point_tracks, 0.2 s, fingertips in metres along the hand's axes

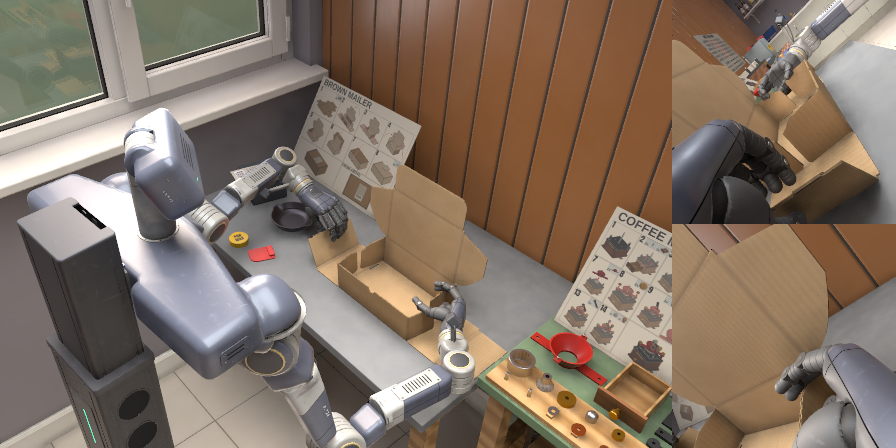R 217 167 1569, -60 -38 70, 79 -42 45, 54, tips 18 13 125, 24 82 125, 10 82 125, -10 40 64, -21 39 58. L -17 30 1781, 34 88 34, -60 -7 79, 23, tips 15 -28 124, 21 -66 125, 4 -67 125, -12 -68 122, -27 -69 109. Base. Camera 1175, 1 -79 -61
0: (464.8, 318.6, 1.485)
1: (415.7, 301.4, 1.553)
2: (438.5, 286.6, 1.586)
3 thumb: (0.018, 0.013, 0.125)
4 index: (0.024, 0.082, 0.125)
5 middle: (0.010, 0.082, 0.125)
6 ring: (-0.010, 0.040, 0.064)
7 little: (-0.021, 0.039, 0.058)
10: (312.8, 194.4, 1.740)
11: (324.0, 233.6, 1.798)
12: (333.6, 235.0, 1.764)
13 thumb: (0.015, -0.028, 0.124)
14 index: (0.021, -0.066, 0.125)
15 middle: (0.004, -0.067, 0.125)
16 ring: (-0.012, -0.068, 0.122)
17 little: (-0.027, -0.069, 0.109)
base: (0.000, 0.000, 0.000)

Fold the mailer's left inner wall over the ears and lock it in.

0: (464.4, 321.3, 1.493)
1: (415.3, 303.8, 1.559)
2: (438.2, 289.4, 1.593)
3 thumb: (0.015, 0.012, 0.125)
4 index: (0.023, 0.082, 0.125)
5 middle: (0.006, 0.082, 0.125)
6 ring: (-0.010, 0.040, 0.065)
10: (313.1, 194.6, 1.741)
11: (324.0, 233.8, 1.799)
12: (334.1, 235.2, 1.764)
13 thumb: (0.015, -0.027, 0.124)
14 index: (0.021, -0.066, 0.126)
15 middle: (0.004, -0.066, 0.125)
